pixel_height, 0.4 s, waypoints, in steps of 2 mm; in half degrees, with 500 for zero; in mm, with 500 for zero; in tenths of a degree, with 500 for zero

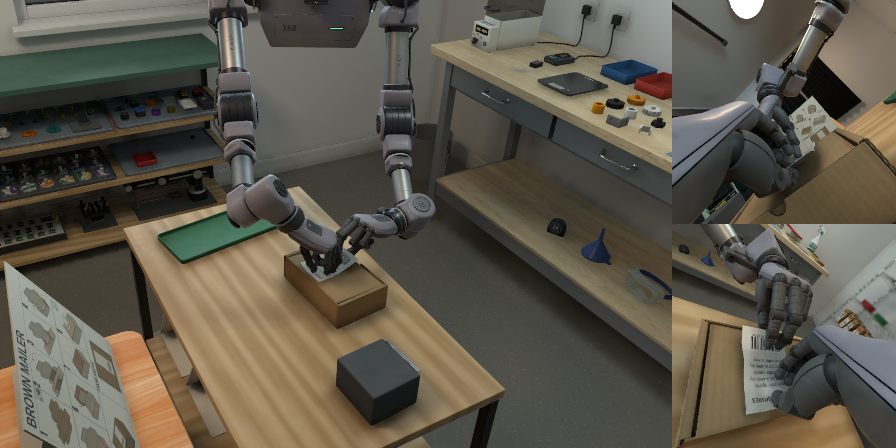R 3 881 1176, 5 100 0, 100 -5 1, 14, tips 14 33 124, 22 62 125, 5 62 125, -11 40 66, -27 38 60. L 51 874 1224, -60 65 -48, 55 76 34, 16, tips 15 -30 124, 22 -61 125, 5 -62 125, -11 -40 62, -27 -38 56. Base. Camera 1742, 2 54 84, 100 -4 0

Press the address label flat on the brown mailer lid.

R319268426500500499506t495494502i500500500m500500500r500500499l500500499 L344249435500500501503t500503500i500499501m500500499r500500504l500500503 B500500500
